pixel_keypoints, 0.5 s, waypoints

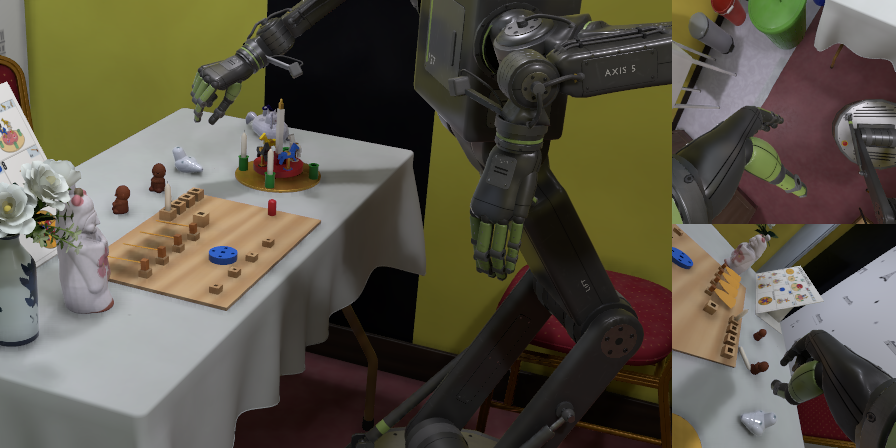R -265 -218 2287, -45 84 31, -60 -3 -80, 14, tips 15 26 124, 15 68 125, 6 44 74, -10 40 66, -21 39 59. L 229 12 1493, 33 60 73, 58 -74 35, 96, tips 15 12 123, 21 -106 124, 4 -106 125, -13 -107 122, -28 -104 102. Base. Camera 1635, 6 -91 -41

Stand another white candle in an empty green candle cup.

R348304464345380476330380483t500500500i500500500m500500500r500500500l500500499 L649427500 B500500500
